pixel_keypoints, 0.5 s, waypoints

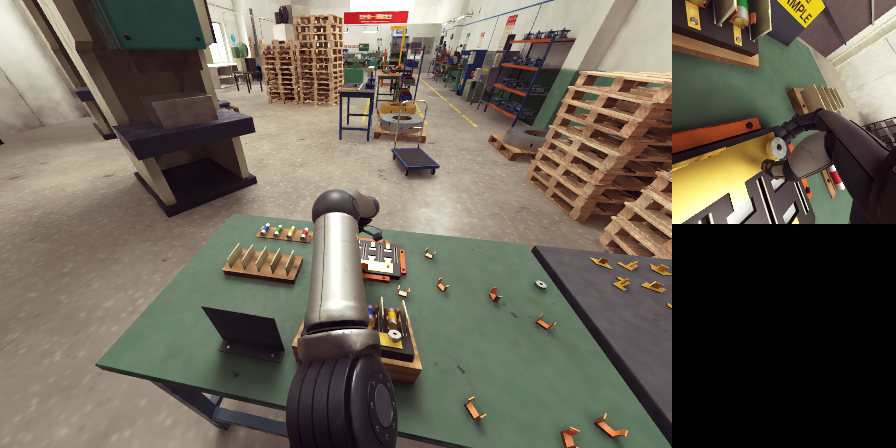R 13 113 772, 0 79 62, -95 20 -25, 35, tips 13 15 104, 20 63 105, 5 63 105, -8 34 55. Base. Head -80 38. Camera 1457, 0 -79 -62

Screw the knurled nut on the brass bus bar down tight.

R503508500509545499497550500t500505500i500496500m500495500r500500499 B500500500
